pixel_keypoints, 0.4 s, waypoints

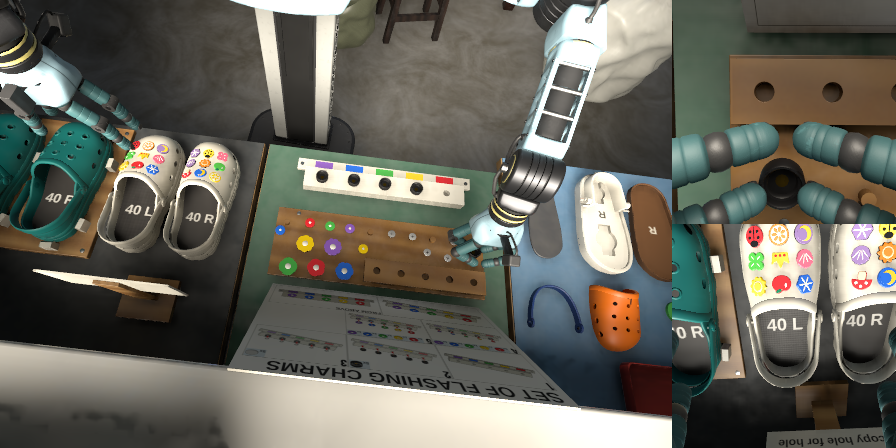R -382 -151 533, -6 35 94, 99 17 1, 112, tips 19 -66 131, 19 66 131, -19 66 131, -19 -66 131. L 272 72 685, -9 65 75, -99 -12 -1, 6, tips 19 12 107, 19 -10 107, -19 -17 109, -19 15 109. Base. Camera 710, 6 -35 -93

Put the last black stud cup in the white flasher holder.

R192262500209342500294364500 L646420553618486546627487547t500500500i500501500m500504498r500495498 B500500500
